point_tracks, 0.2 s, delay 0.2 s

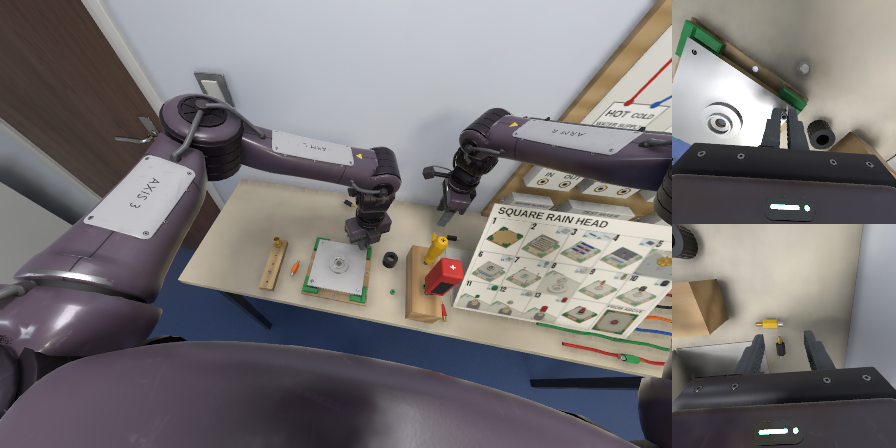R 320 -28 678, 0 59 81, 21 -79 57, 50. L 82 61 658, 0 58 81, 94 -27 19, 8. Base. Camera 635, 0 -58 -81
0: (458.5, 185.2, 0.581)
1: (441.4, 223.0, 0.658)
2: (440.1, 205.2, 0.698)
10: (367.8, 219.4, 0.560)
11: (367.4, 242.3, 0.661)
12: (358.7, 245.1, 0.655)
base: (0.000, 0.000, 0.000)

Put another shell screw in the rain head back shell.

0: (458.4, 185.2, 0.581)
1: (441.4, 223.0, 0.658)
2: (440.1, 205.2, 0.698)
10: (368.1, 221.1, 0.564)
11: (366.5, 244.0, 0.663)
12: (360.3, 245.9, 0.660)
